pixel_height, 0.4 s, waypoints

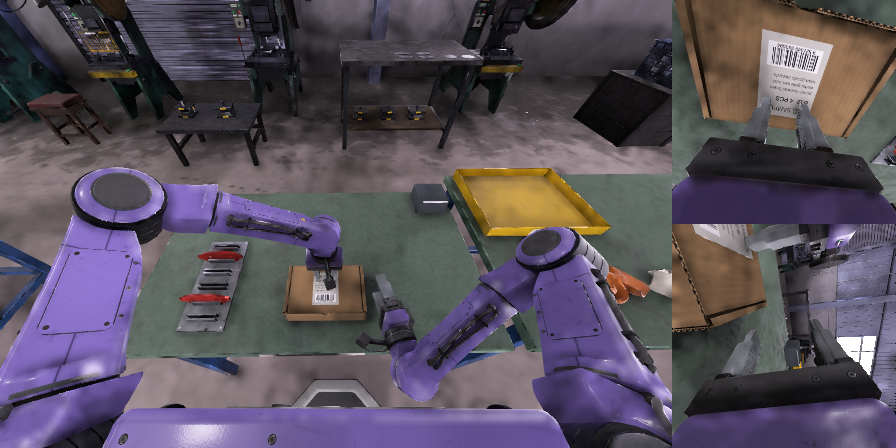R 119 584 260, -19 19 96, -4 -98 19, 70. L -31 618 318, 0 100 3, -100 0 -1, 38. Base. Head 0 50. Camera 707, 0 77 64, 100 0 0

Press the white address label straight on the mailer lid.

R405263133500501500524 L325282078500500500500 B500500500 E501500
